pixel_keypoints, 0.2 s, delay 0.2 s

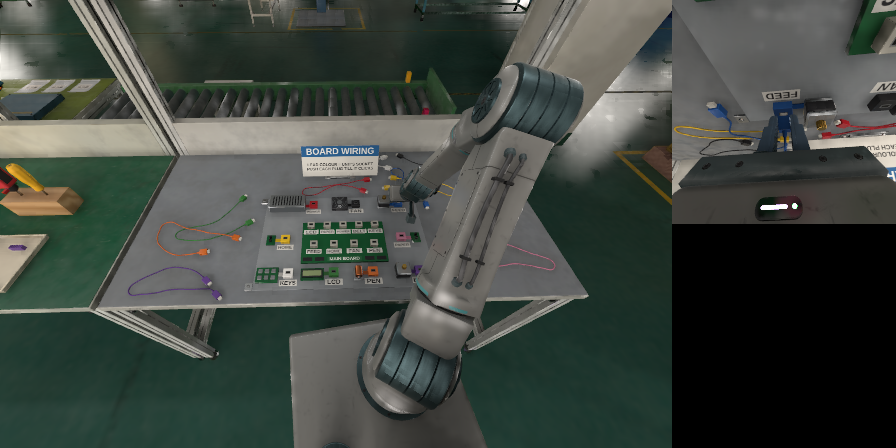R 226 -88 909, -1 9 100, -100 2 -1, 16. Base. Camera 709, 0 -61 -79

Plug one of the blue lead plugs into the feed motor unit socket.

R570456519564466516558467516 B500500500
